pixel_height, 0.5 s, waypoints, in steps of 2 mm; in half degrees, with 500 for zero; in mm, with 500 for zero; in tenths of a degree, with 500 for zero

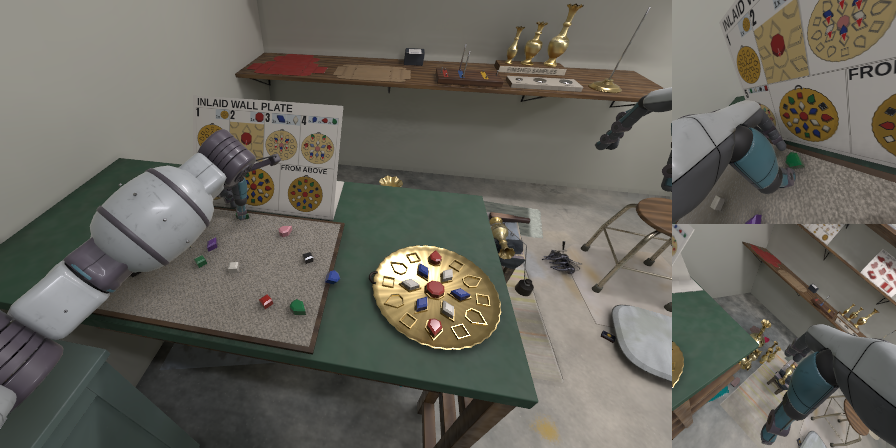R 553 293 500, 0 100 0, -11 0 99, 119, tips 21 -13 152, 30 130 154, 6 130 155. L -267 525 647, -3 100 3, 58 4 -82, 20, tips 21 -30 153, 22 -87 155, 9 -54 93. Base. Camera 1433, 0 67 74, 100 0 0

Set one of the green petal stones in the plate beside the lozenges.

R636159570t500500500 L237211446500498501495t500495500i501506500m500500500
